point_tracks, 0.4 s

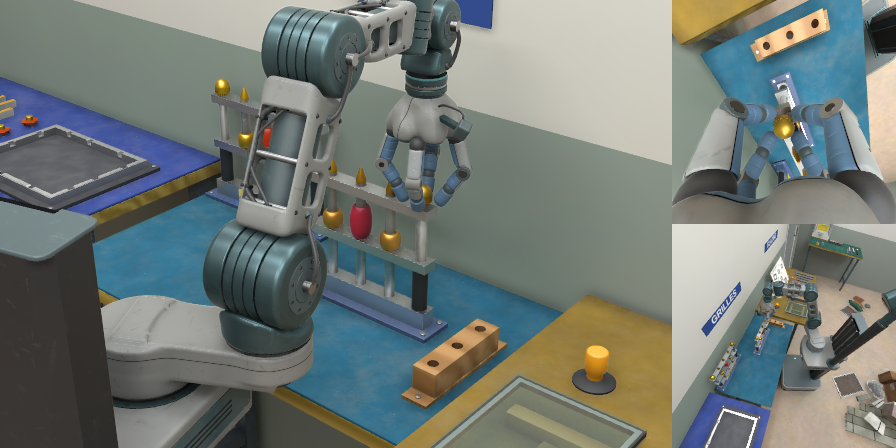R 129 -46 1567, 1 89 45, -96 -13 26, 35, tips 0 -27 157, 27 0 157, 0 27 157, -27 0 157. Base. Camera 1709, -1 -89 -45
0: (424.0, 116.5, 1.513)
1: (439.6, 194.3, 1.560)
2: (403.3, 189.8, 1.575)
3: (0.000, -0.027, 0.157)
4: (0.027, 0.000, 0.157)
5: (0.000, 0.027, 0.157)
6: (-0.027, 0.000, 0.157)
base: (0.000, 0.000, 0.000)

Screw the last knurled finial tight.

0: (424.0, 116.1, 1.513)
1: (435.8, 187.5, 1.580)
2: (407.1, 195.9, 1.555)
3: (0.000, -0.025, 0.157)
4: (0.025, 0.000, 0.157)
5: (0.000, 0.025, 0.157)
6: (-0.025, 0.000, 0.157)
